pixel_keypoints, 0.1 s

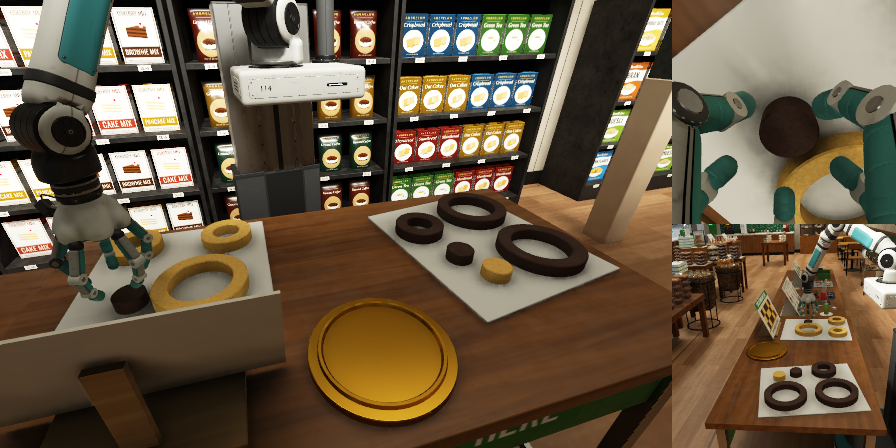R -387 89 575, 1 87 49, 95 -16 26, 75, tips 0 -45 147, 43 -14 147, 26 37 147, -26 37 147, -43 -14 147. Base. Camera 431, -1 -87 -48

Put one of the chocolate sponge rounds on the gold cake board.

R258494514253590514310576511t500499500i500500500m500501500r500501500l499500500 B500500500
